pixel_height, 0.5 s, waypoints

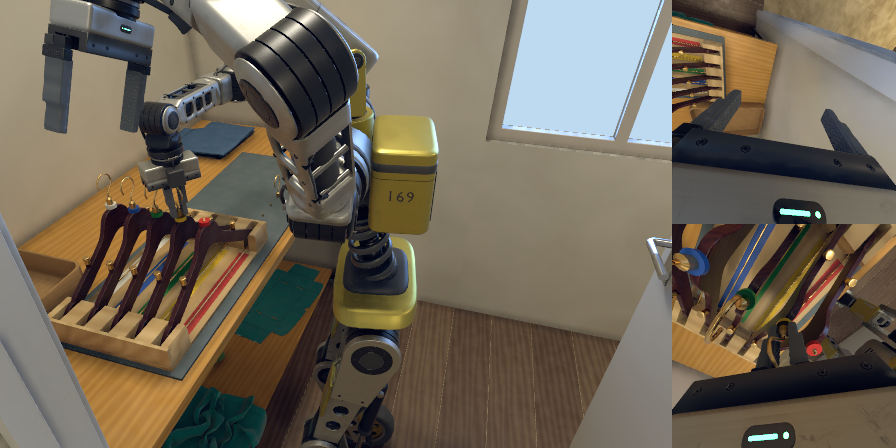R -342 553 877, 0 100 0, 82 0 58, 13. L -276 209 523, -22 92 -33, -21 -37 -90, 110. Base. Camera 1166, 0 56 83, 100 0 0

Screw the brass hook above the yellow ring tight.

R178209613501637499487 L096120957 B500500500
